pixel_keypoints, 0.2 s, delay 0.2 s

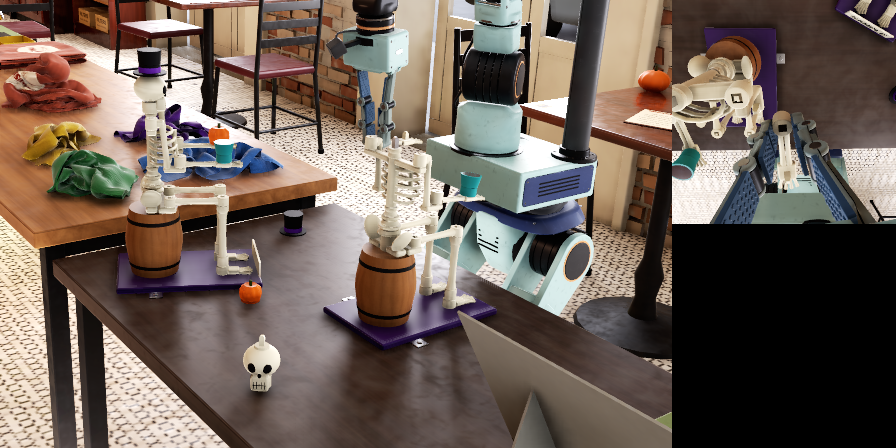R 70 -156 1624, 3 90 43, -78 -25 58, 19. Base. Camera 741, 4 -93 -36

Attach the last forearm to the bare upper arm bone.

R539268500544371503535367496 B500500500
